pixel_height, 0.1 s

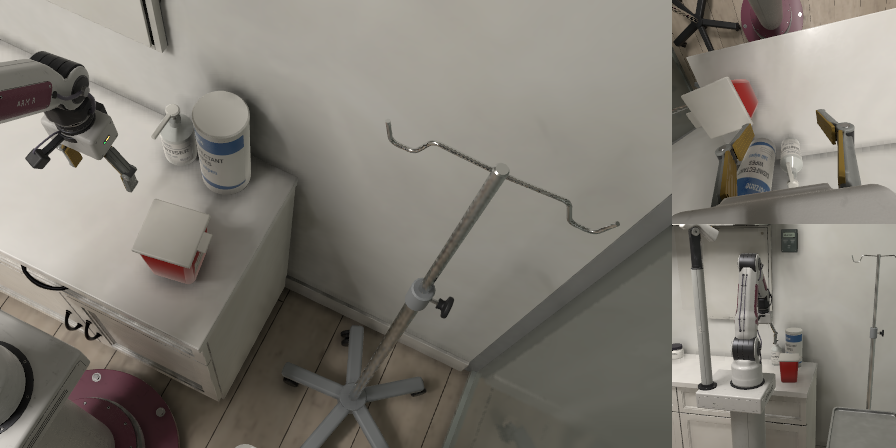R -318 1116 606, 3 100 2, -91 2 41, 105. Camera 1338, 9 90 42, 100 -10 0

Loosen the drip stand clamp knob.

R122180233508491486474
